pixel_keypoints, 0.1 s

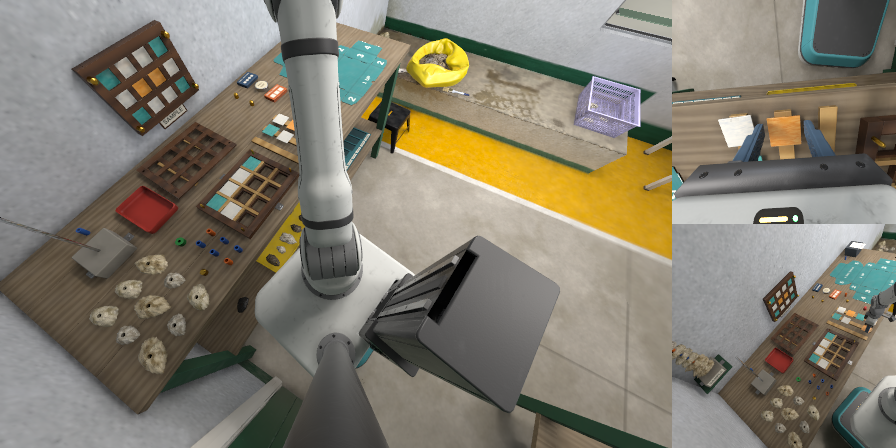R -68 -283 824, 0 42 91, -50 79 -36, 56. Base. Camera 1486, 0 -41 -91

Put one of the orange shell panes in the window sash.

R478347514486377512475398513 B500500500
